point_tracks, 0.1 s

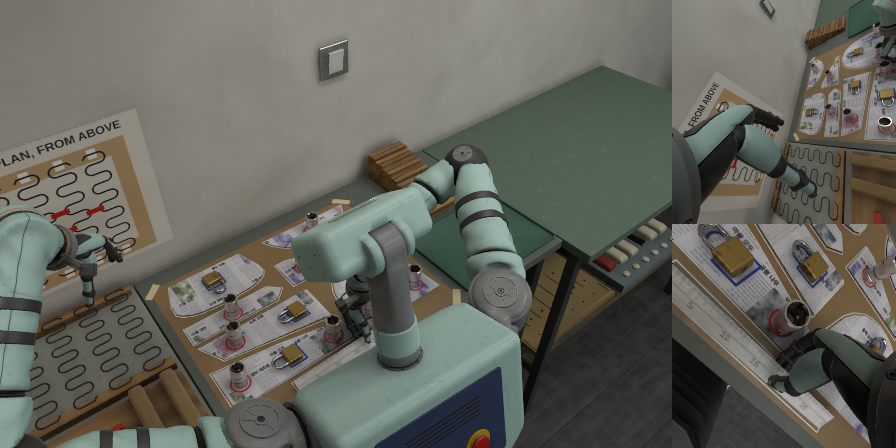R 59 245 1221, 36 92 18, -47 1 88, 14, tips 13 26 104, 18 53 105, 4 52 105. L -380 89 924, 3 76 65, -13 65 -75, 81, tips 13 10 103, 18 -89 104, 3 -90 105. Base. Camera 1800, -3 -76 -65
0: (342.6, 286.6, 1.200)
1: (366.6, 337.6, 1.206)
2: (358.5, 335.1, 1.236)
3: (0.013, 0.026, 0.104)
4: (0.018, 0.053, 0.105)
5: (0.004, 0.052, 0.105)
10: (78.4, 221.8, 0.846)
11: (88.2, 300.7, 0.887)
12: (115.2, 256.0, 0.962)
13: (0.013, 0.010, 0.103)
14: (0.018, -0.089, 0.104)
15: (0.003, -0.090, 0.105)
base: (0.000, 0.000, 0.000)

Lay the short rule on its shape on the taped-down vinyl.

0: (340.8, 282.1, 1.197)
1: (366.7, 334.1, 1.199)
2: (353.2, 329.2, 1.247)
3: (0.013, 0.013, 0.104)
4: (0.018, 0.066, 0.105)
5: (0.004, 0.065, 0.105)
10: (78.4, 221.9, 0.845)
11: (88.2, 300.7, 0.886)
12: (115.2, 256.1, 0.962)
